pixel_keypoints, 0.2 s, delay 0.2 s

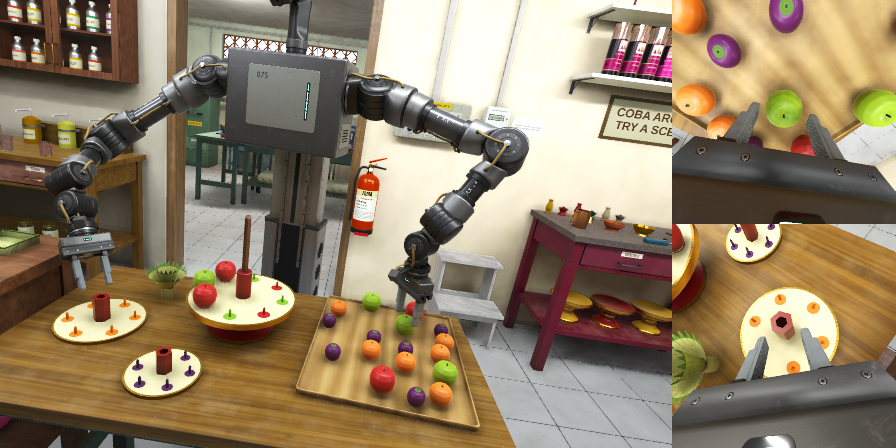R -596 145 952, 35 91 -19, -70 12 -71, 46. L 196 250 1057, -13 95 28, -40 -31 86, 66. Base. Camera 578, 13 -95 -29

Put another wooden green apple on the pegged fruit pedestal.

R250519500 L576592510 B500500500
